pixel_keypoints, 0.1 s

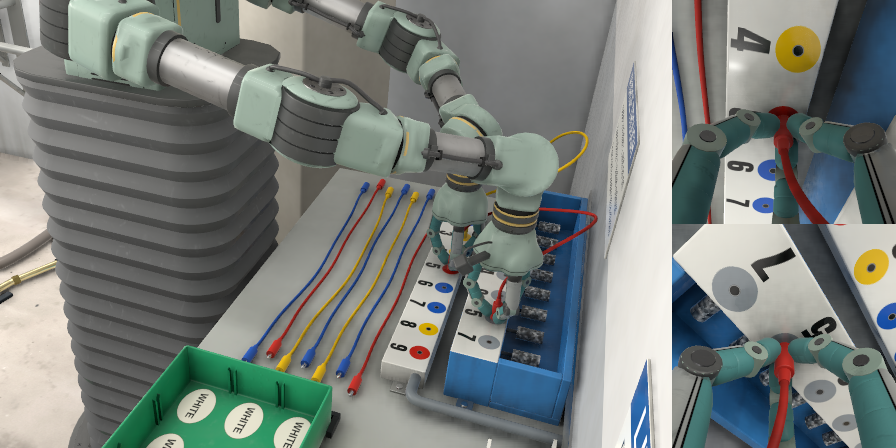R 235 127 1025, -3 85 52, -10 -52 85, 7, tips 0 -11 144, 10 7 145, -11 3 145. L 203 62 1216, -3 85 52, 94 -16 32, 7, tips 0 11 145, 10 -6 145, -11 -4 144. Base. Camera 730, 4 -85 -52

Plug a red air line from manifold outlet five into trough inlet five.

R671526500661639498655619502t500519488i475485481m526487481 L624462501623549502606554500t500479487i474515481m526512481 B500500500
